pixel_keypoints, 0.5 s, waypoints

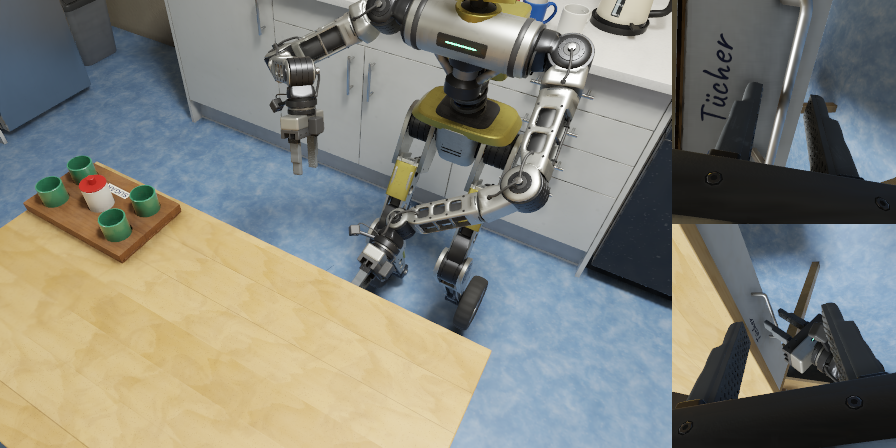R -70 -134 1192, 4 93 37, 48 -34 80, 55. L 35 167 1198, -58 81 -14, 23 32 92, 33. Base. Camera 1691, 1 -69 -72

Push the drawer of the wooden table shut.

R465334500460418500477406500 L560508503534577513528565493 B500500500
